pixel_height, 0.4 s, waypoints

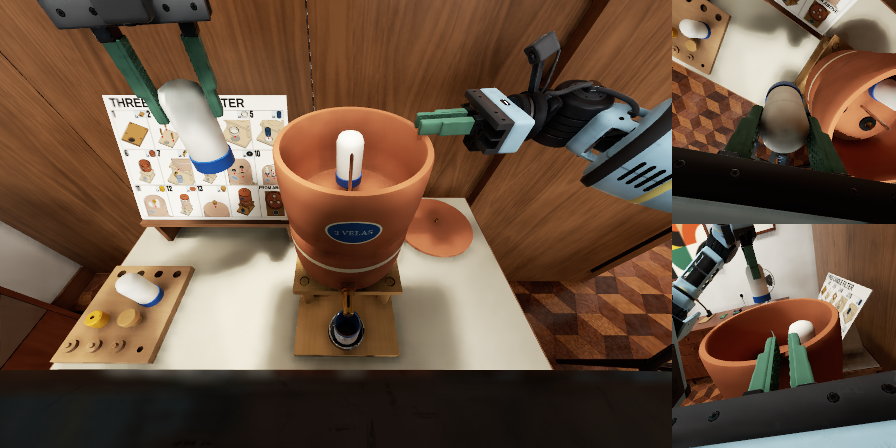R 136 168 334, -100 5 -2, -2 0 100, 12. L -167 112 262, 0 100 0, 95 0 30, 47. Base. Head 0 51. Camera 555, 0 78 63, 100 0 0

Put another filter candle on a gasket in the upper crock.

R424125384500500499500 L246071473500466500489
